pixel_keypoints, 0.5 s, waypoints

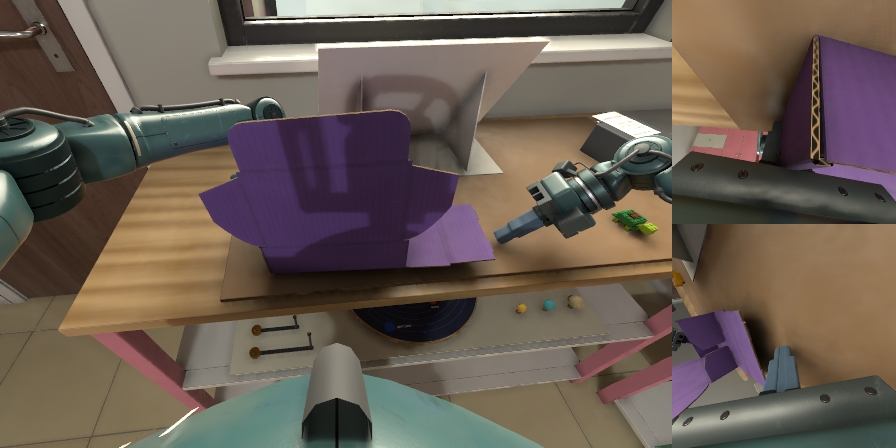R 300 20 538, -67 51 54, 74 48 47, 0. L -109 34 516, 7 99 10, 100 -6 -8, 9. Base. Head 0 46. Camera 430, 0 -70 -72

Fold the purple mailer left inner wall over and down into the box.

R712455496635503488648519505 L431428514444532504430534503 B500500500 E501499
